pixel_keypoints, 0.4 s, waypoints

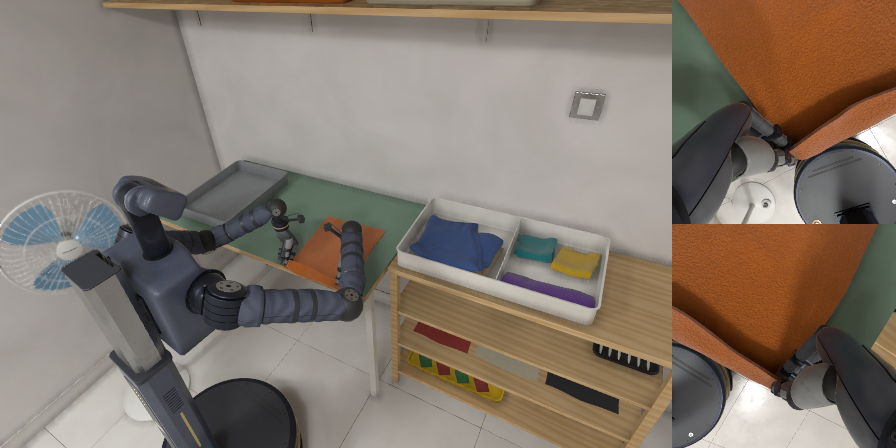R 11 209 1544, -40 91 8, 46 12 88, 0, tips 15 38 125, 17 52 126, 4 49 127, -13 47 122, -27 49 110. L -191 148 1656, -17 98 -5, -45 -12 -88, 0, tips 15 -44 125, 25 -53 127, 2 -50 127, -13 -47 122, -28 -49 110. Base. Camera 1880, -9 -79 -60

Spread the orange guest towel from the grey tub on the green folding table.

R515538498501584497504583503t501510496i503496498m500502498r500507500l499508500 L456509498448554497453554503t501492496i496505498m502499498r500492500l499493500 B500500500
